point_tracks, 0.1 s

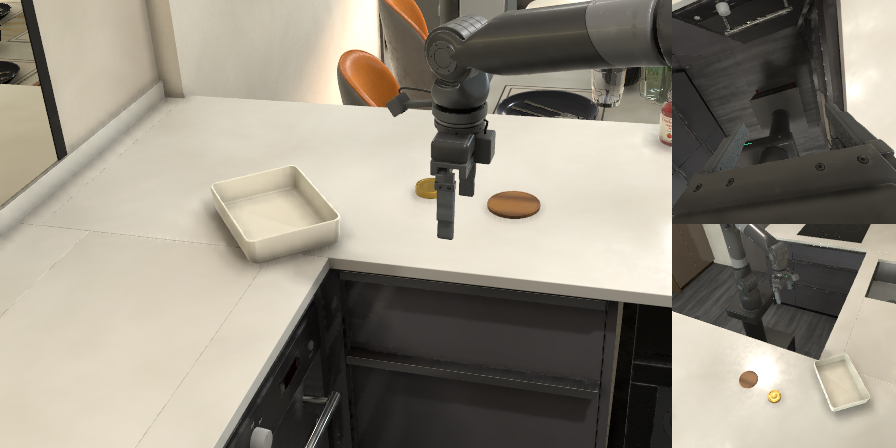R 162 -22 1302, 4 86 50, 33 -48 81, 110. Camera 850, -7 -87 -49
0: (458.2, 124.8, 1.241)
1: (443.8, 230.6, 1.249)
2: (466.5, 184.7, 1.354)

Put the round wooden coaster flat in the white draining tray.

0: (470.9, 120.6, 1.292)
1: (453.8, 221.7, 1.301)
2: (476.4, 178.5, 1.406)
